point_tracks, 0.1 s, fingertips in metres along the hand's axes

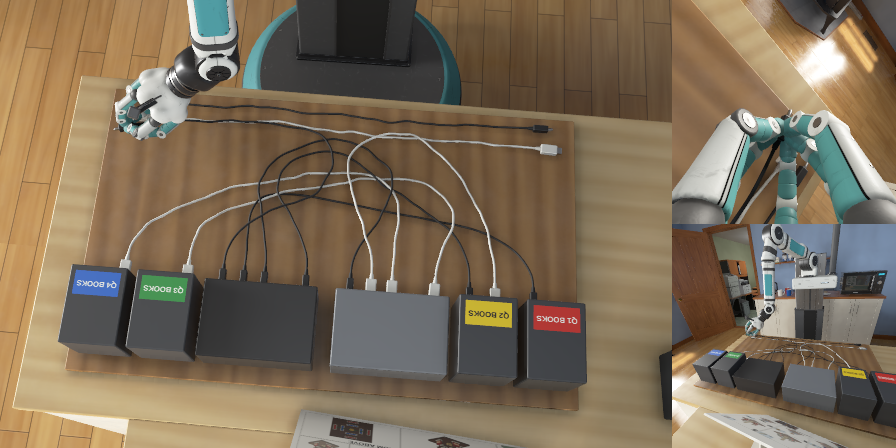R -370 -183 1461, -71 36 61, 1 -85 52, 6, tips 0 -10 144, 8 -3 143, 5 7 143, -4 13 145, -11 -8 145. Base. Camera 1412, 0 -31 -95
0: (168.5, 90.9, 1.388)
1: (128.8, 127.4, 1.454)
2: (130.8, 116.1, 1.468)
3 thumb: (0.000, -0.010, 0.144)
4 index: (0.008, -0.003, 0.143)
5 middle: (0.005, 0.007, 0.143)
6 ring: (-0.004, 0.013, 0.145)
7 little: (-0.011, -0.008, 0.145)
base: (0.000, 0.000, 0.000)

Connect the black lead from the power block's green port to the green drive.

0: (165.2, 76.0, 1.363)
1: (127.5, 119.4, 1.426)
2: (127.4, 110.7, 1.437)
3 thumb: (0.000, -0.002, 0.138)
4 index: (-0.004, 0.002, 0.133)
5 middle: (-0.003, -0.004, 0.134)
6 ring: (0.004, -0.005, 0.133)
7 little: (0.005, 0.002, 0.133)
